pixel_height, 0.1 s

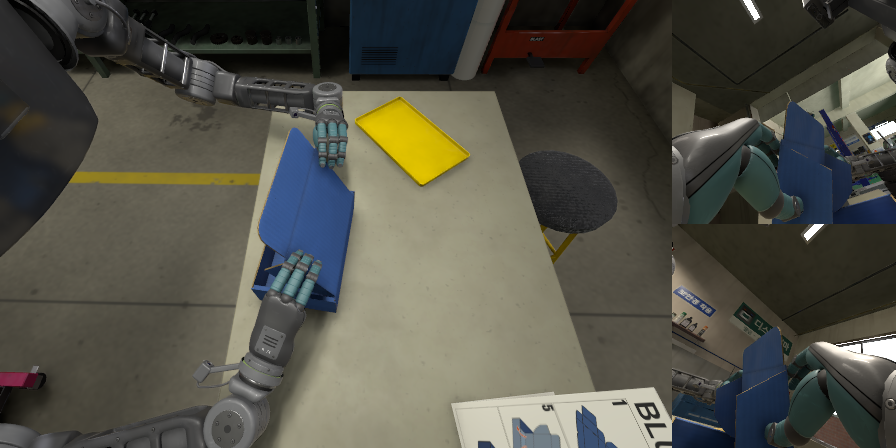R -74 493 190, 29 38 88, 28 -91 31, 56, tips 15 12 124, 21 83 125, 4 82 125, -13 82 122. L -34 494 418, -4 38 -92, -17 91 38, 53, tips 16 -14 125, 21 -83 125, 4 -81 125, -13 -82 121. Base. Camera 667, -2 87 50, 100 2 0

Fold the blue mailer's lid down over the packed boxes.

R291275162492487477501t500499501i500499500m500500500r500500500 L319169159500513475504t500504500i500501500m500500500 B500500500
